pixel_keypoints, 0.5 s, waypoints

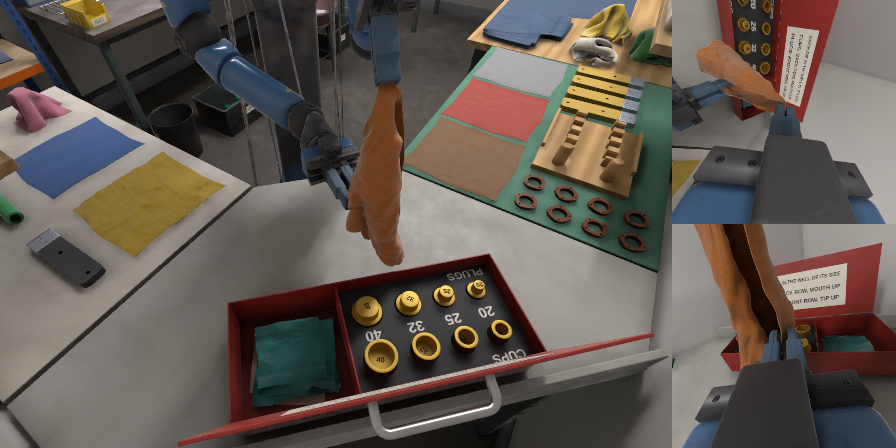R 27 -44 598, 39 73 -57, -92 31 -23, 12. L 63 -184 440, 11 99 8, 8 7 -99, 2. Base. Camera 625, -2 -64 -77

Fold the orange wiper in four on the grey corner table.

R489401525 L540132500552271505548278494 B500500500
